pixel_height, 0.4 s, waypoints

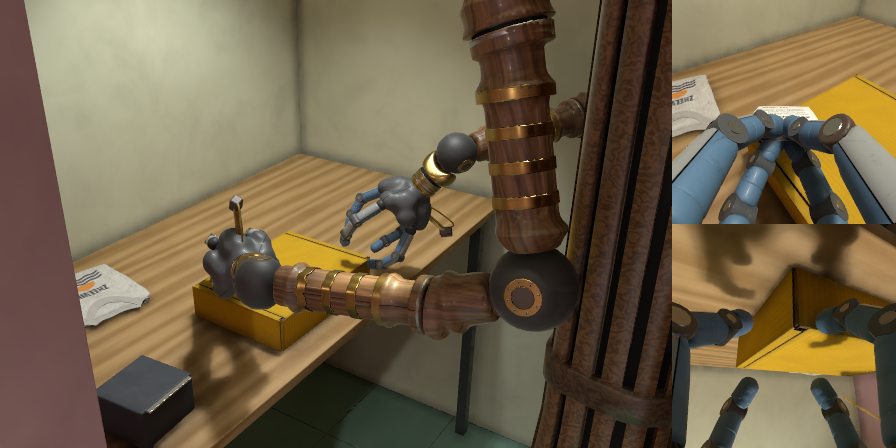R 50 731 1426, -66 75 9, -62 -47 -62, 86, tips 0 -52 179, 52 0 179, 0 54 178, -53 0 179. L -205 654 1237, -30 30 91, 60 -67 42, 2, tips 0 10 179, 11 0 179, 0 -11 179, -11 -1 180. Base. Camera 829, 0 43 90, 100 1 0

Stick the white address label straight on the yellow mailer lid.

R362233119499495491486t500509500i493500500m500494500r507500500 L241248174499529500498t501486492i485501491m500513493r513502493 B500500500
